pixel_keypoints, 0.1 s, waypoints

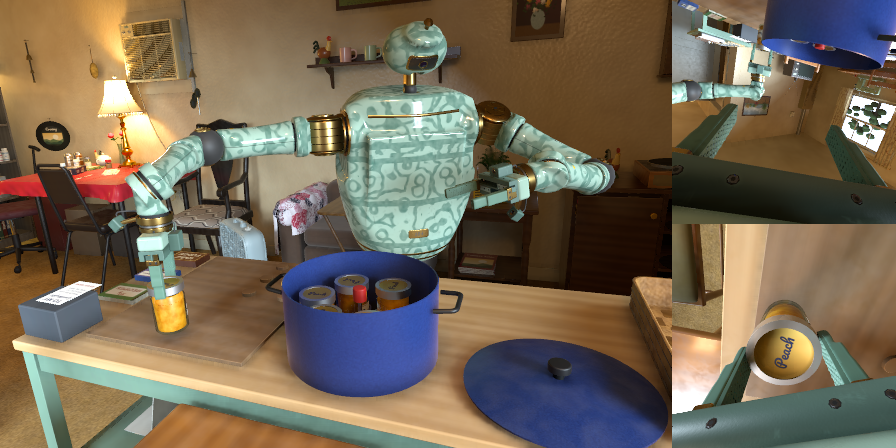R -351 126 968, 5 96 28, -7 -28 96, 70. L 266 -55 983, -94 28 -20, 28 25 -93, 96. Base. Camera 1282, -5 -96 -28

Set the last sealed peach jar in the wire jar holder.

R329468485338563493339544479 L674437500641468500612451500 B500500500
